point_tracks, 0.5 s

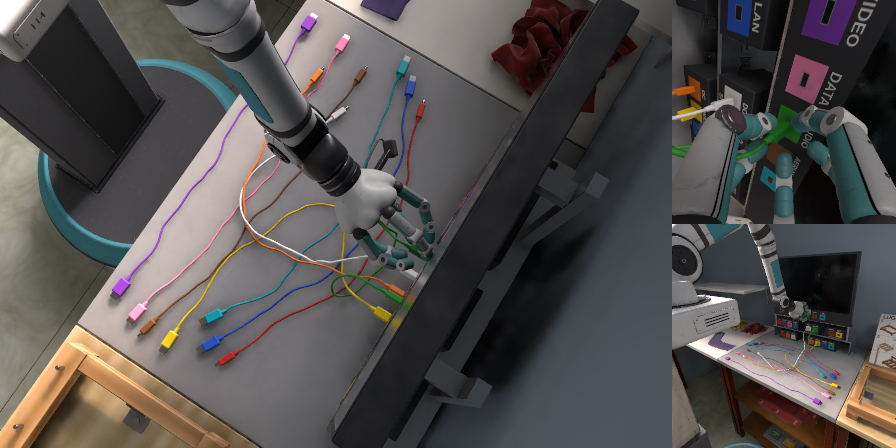R 115 35 1059, 67 64 38, -4 55 -84, 39, tips 0 -25 147, 24 -7 147, 19 28 148, -14 20 147, -24 -8 147. Base. Camera 1274, 1 -22 -98
0: (358.9, 194.5, 1.013)
1: (410.6, 235.5, 1.084)
2: (412.6, 258.3, 1.034)
3: (0.000, -0.025, 0.147)
4: (0.024, -0.007, 0.147)
5: (0.019, 0.028, 0.148)
6: (-0.014, 0.020, 0.147)
7: (-0.024, -0.008, 0.147)
base: (0.000, 0.000, 0.000)

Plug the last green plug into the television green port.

0: (343.7, 196.5, 1.037)
1: (406.0, 234.5, 1.088)
2: (406.0, 252.4, 1.039)
3: (0.000, -0.021, 0.147)
4: (0.019, -0.007, 0.147)
5: (0.018, 0.024, 0.149)
6: (-0.012, 0.017, 0.147)
7: (-0.020, -0.007, 0.147)
